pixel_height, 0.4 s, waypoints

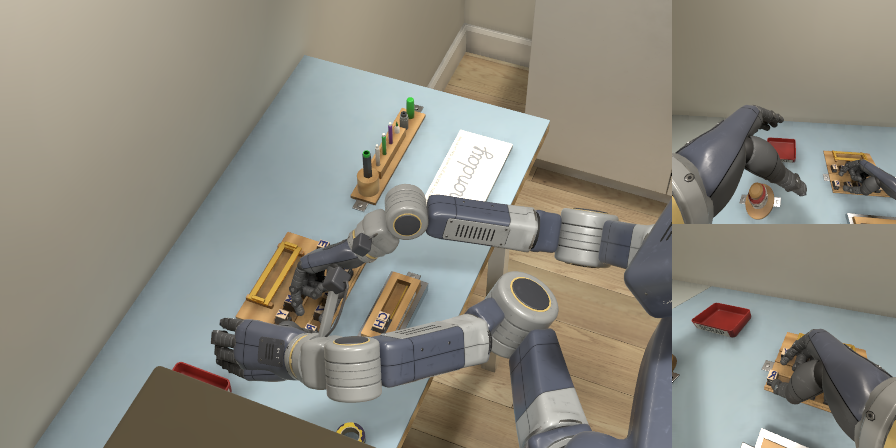R -133 1492 1059, -24 82 -52, -91 -1 42, 14, tips 15 26 124, 15 67 125, 7 43 74, -10 41 66, -21 39 59. L -173 1254 861, -6 77 64, 99 13 -6, 96, tips 15 12 123, 21 -106 124, 4 -106 125, -13 -107 122, -28 -104 102. Camera 1545, -5 77 64, 100 6 0

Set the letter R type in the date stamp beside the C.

R310324034498499500493t500505500i500495500m500500500r500500500l500500500 L266331291500500500500
